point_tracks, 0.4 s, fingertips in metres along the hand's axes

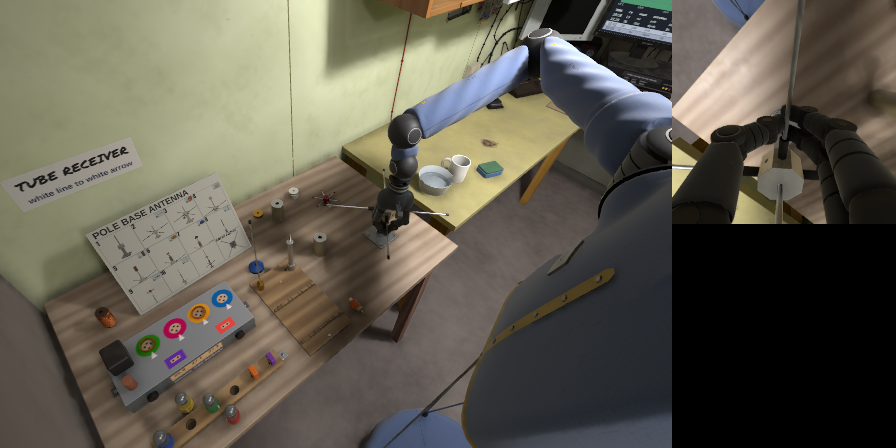R 170 13 1193, -6 66 75, -100 -7 -2, 0, tips 0 -5 174, 15 5 176, -15 7 178. Base. Camera 1837, 6 -67 -74
0: (393.3, 201.0, 1.103)
1: (389.7, 227.1, 1.193)
2: (383.6, 226.7, 1.193)
3 thumb: (0.000, -0.005, 0.174)
4 index: (0.015, 0.005, 0.176)
5 middle: (-0.015, 0.007, 0.178)
base: (0.000, 0.000, 0.000)

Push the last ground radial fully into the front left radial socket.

0: (393.0, 197.2, 1.110)
1: (389.3, 223.2, 1.201)
2: (383.3, 222.8, 1.200)
3 thumb: (0.000, 0.016, 0.161)
4 index: (0.015, -0.010, 0.168)
5 middle: (-0.015, -0.013, 0.168)
base: (0.000, 0.000, -0.001)
